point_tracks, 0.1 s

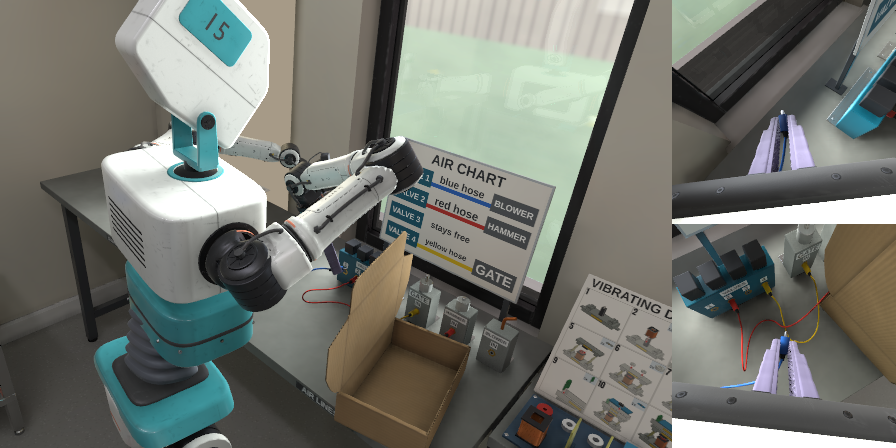R -1 107 1281, 29 80 52, 19 48 -86, 13. L 10 -22 1614, 57 70 44, 10 47 -87, 13. Base. Camera 1669, 8 -88 -47
0: (319.7, 227.2, 1.219)
1: (333.2, 262.0, 1.295)
2: (335.8, 269.2, 1.266)
10: (316.1, 188.6, 1.561)
11: (338.8, 218.6, 1.599)
12: (337.7, 213.7, 1.628)
base: (0.000, 0.000, 0.000)

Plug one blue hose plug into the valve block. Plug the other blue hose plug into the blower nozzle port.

0: (322.3, 210.0, 1.200)
1: (336.4, 248.0, 1.269)
2: (338.0, 252.2, 1.252)
10: (309.2, 178.7, 1.537)
11: (331.8, 207.0, 1.592)
12: (330.3, 204.2, 1.608)
